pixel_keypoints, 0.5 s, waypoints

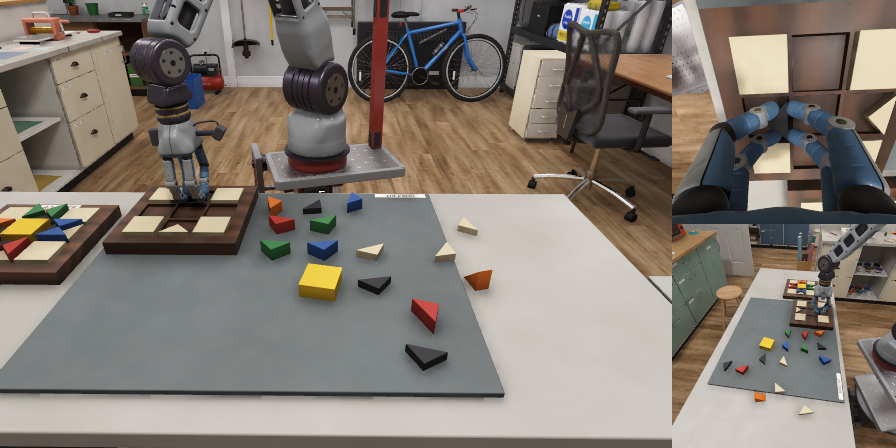R -286 -62 881, 6 86 50, -3 51 -86, 7, tips 18 -12 146, 18 10 146, -18 11 146, -18 -11 146. Camera 443, 0 -86 -50

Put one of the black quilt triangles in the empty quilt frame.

R346369500358452497355459503t500507497i501490496m500488495r500513495
